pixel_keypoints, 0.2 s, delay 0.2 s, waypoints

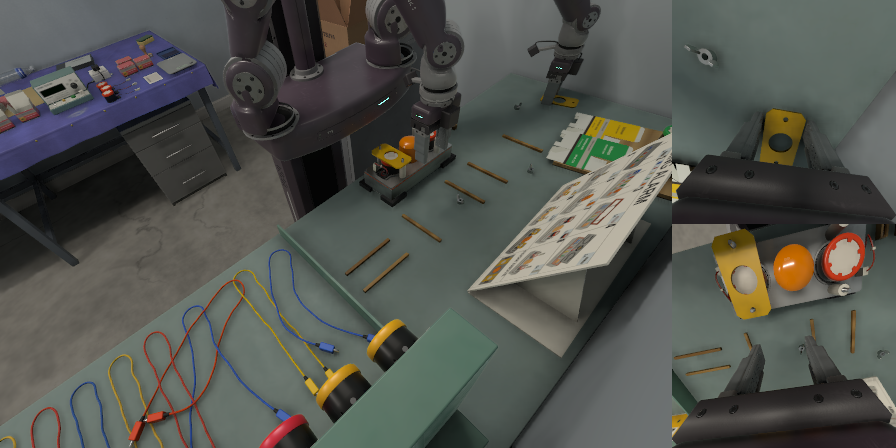R 215 -168 739, 13 64 76, 78 -54 32, 57. L 675 -404 1032, 13 65 75, 60 -66 46, 57. Base. Camera 618, -13 -64 -75

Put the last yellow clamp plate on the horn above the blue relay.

R599314500582400499605376500 L727249501714304492710312510 B500500500
